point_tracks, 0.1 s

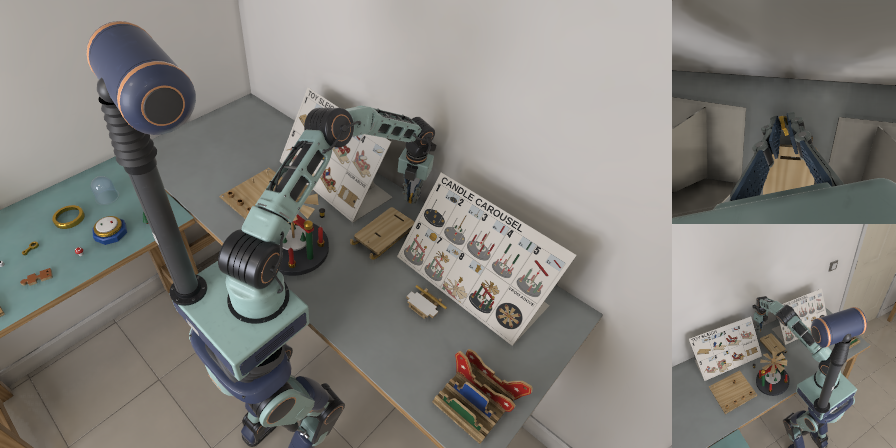R 253 -93 1572, 4 62 79, 89 33 -30, 14. Base. Camera 1148, 0 -69 -73
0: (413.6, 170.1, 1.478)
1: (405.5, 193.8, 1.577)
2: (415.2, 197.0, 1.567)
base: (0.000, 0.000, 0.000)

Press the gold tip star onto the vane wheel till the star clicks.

0: (415.0, 157.2, 1.438)
1: (407.3, 182.6, 1.536)
2: (415.6, 185.3, 1.528)
